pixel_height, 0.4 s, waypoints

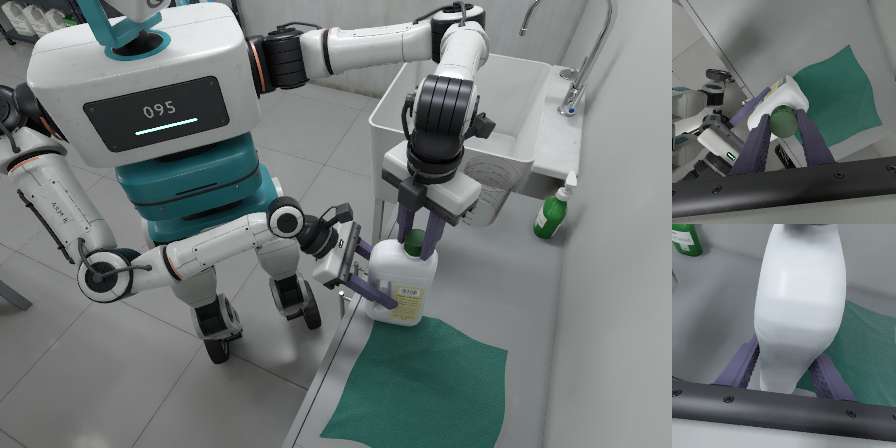R 86 672 382, 74 64 -19, -24 0 -97, 61. L 112 515 375, 0 100 0, 68 0 -74, 37. Camera 783, -3 78 63, 100 4 0

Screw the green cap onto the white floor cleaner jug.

R391286113500500500490 L415244263500596500490
